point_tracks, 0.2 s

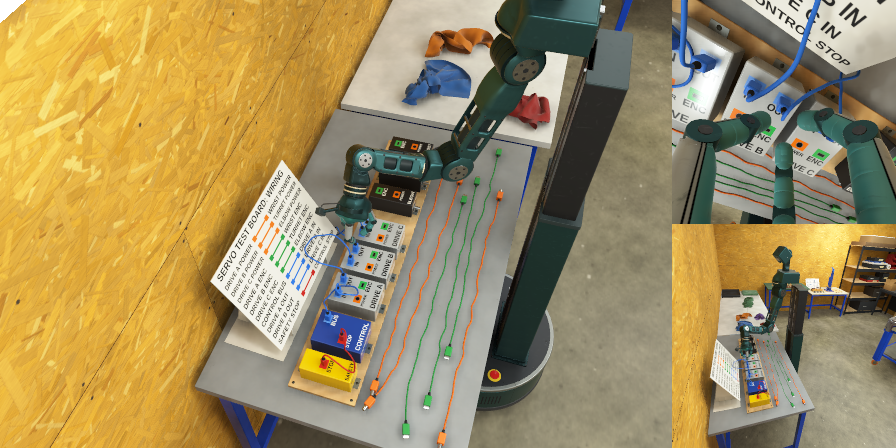R 53 25 1768, 5 62 78, 32 -75 58, 30, tips 0 -23 152, 20 12 152, -20 12 153. Base. Camera 1556, -5 -62 -78
0: (352.6, 204.6, 1.674)
1: (351.0, 238.8, 1.754)
2: (356.4, 225.3, 1.783)
3: (0.000, -0.023, 0.152)
4: (0.020, 0.012, 0.152)
5: (-0.020, 0.012, 0.153)
base: (0.000, 0.000, 0.000)

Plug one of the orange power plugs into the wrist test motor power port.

0: (352.5, 204.7, 1.674)
1: (351.0, 238.8, 1.754)
2: (356.4, 225.4, 1.783)
4: (0.021, 0.012, 0.152)
